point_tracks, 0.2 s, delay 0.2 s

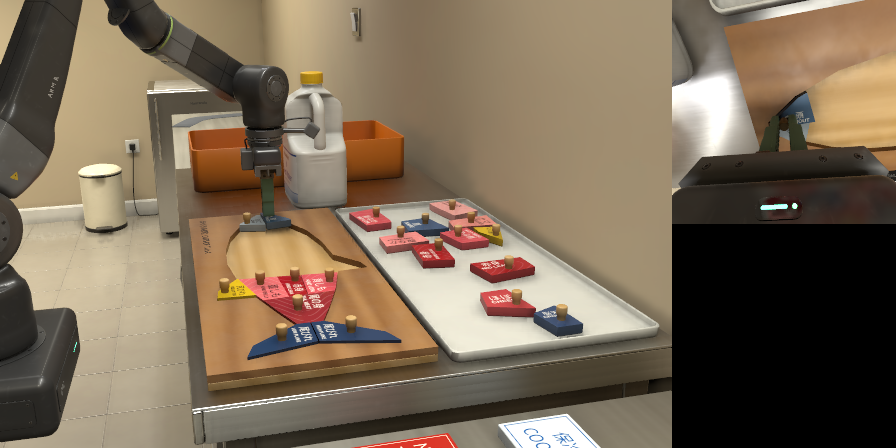R -126 -30 1356, 2 95 30, 16 29 -94, 12. Base. Camera 417, -2 -95 -30
0: (264.1, 143.6, 1.320)
1: (266.5, 204.7, 1.371)
2: (267.8, 209.5, 1.341)
base: (0.000, 0.000, 0.000)

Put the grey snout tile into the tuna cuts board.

0: (263.0, 144.9, 1.326)
1: (265.6, 204.8, 1.384)
2: (267.4, 211.7, 1.339)
